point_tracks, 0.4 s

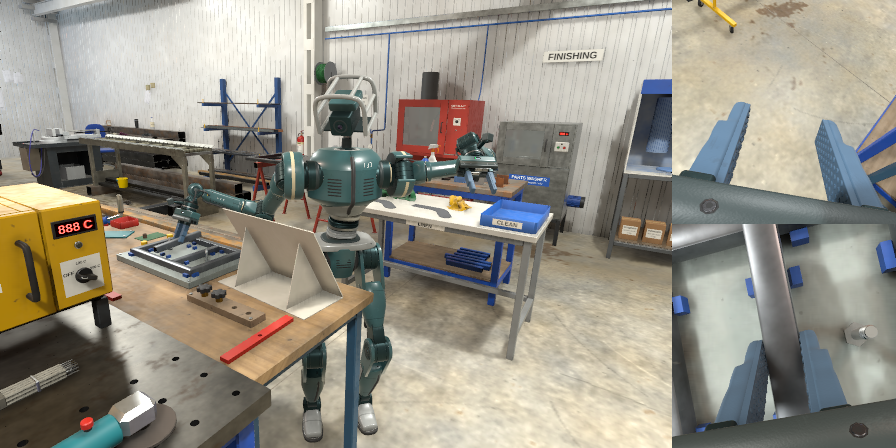R -642 60 1666, -28 95 -14, -82 -16 55, 24. L 420 -101 1167, -2 75 -66, -100 -3 -1, 49. Base. Camera 619, 2 -96 -28
0: (187.3, 210.0, 1.683)
1: (181.0, 238.8, 1.654)
2: (174.3, 236.8, 1.679)
10: (473.3, 160.6, 1.247)
11: (469.9, 187.3, 1.167)
12: (494.1, 188.1, 1.167)
base: (0.000, 0.000, 0.000)

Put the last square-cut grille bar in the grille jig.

0: (188.3, 211.3, 1.686)
1: (179.9, 239.5, 1.663)
2: (176.8, 238.5, 1.674)
10: (473.4, 160.6, 1.247)
11: (470.0, 187.3, 1.167)
12: (494.2, 188.1, 1.168)
